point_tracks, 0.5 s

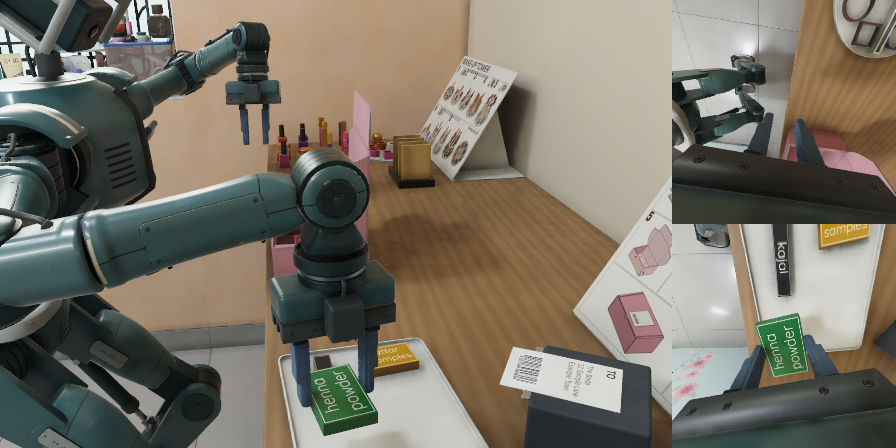R 0 162 602, 3 93 36, 95 -14 28, 54. L -171 -182 1278, 2 98 20, 100 -2 0, 30. Base. Camera 1259, -3 -93 -36
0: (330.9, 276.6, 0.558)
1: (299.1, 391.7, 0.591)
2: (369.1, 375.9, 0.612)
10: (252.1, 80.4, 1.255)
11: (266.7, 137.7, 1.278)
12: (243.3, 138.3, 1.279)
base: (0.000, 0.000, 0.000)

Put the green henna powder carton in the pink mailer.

0: (302.7, 208.6, 0.585)
1: (278.7, 324.5, 0.614)
2: (337.1, 307.2, 0.644)
